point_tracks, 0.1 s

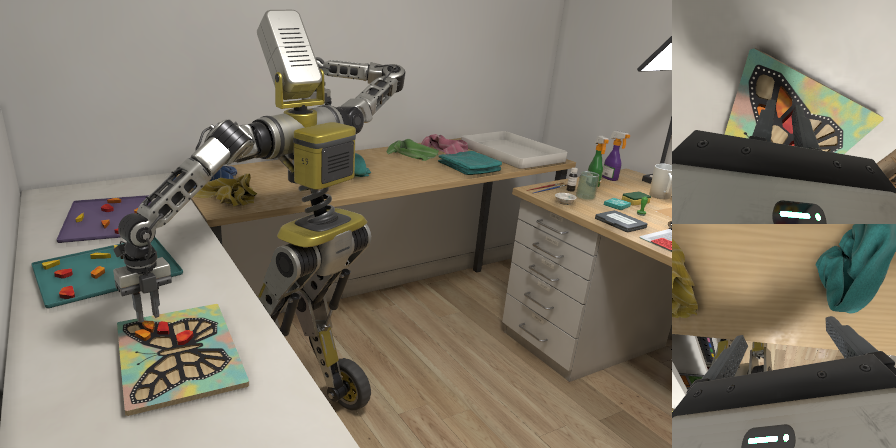R -76 -397 2178, -1 92 39, 70 -27 66, 110. L -430 205 1284, -2 92 39, 82 -21 54, 25. Base. Camera 750, 1 -92 -39
0: (315.3, 89.3, 2.131)
1: (302.9, 123.2, 2.135)
2: (327.2, 118.1, 2.221)
10: (140.8, 265.8, 1.236)
11: (156.4, 309.7, 1.296)
12: (137.0, 315.5, 1.272)
base: (0.000, 0.000, 0.000)

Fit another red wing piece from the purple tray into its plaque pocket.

0: (315.3, 89.3, 2.131)
1: (302.9, 123.2, 2.135)
2: (327.1, 118.1, 2.221)
10: (132.0, 257.4, 1.245)
11: (154.4, 299.2, 1.313)
12: (121.9, 308.7, 1.273)
